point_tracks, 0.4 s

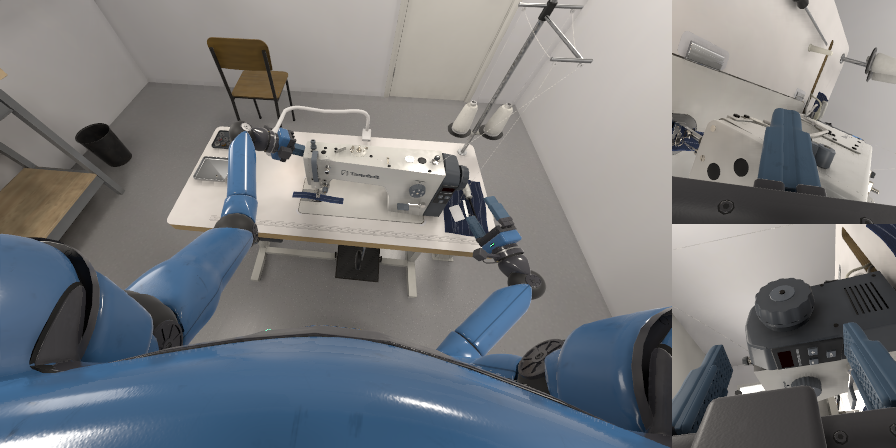R 429 -38 700, -21 -85 49, -1 50 86, 94. L -97 -252 832, 80 6 59, 52 -55 -65, 0. Camera 744, 0 -50 -86
0: (502.1, 246.4, 0.641)
1: (490.7, 198.8, 0.651)
2: (470.1, 220.0, 0.750)
10: (275.0, 142.7, 0.761)
11: (308.8, 149.4, 0.825)
12: (306.3, 153.7, 0.838)

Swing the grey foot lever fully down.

0: (503.1, 246.5, 0.642)
1: (491.8, 199.0, 0.652)
2: (471.0, 220.2, 0.751)
10: (265.6, 141.8, 0.746)
11: (300.5, 148.7, 0.812)
12: (298.0, 153.2, 0.825)
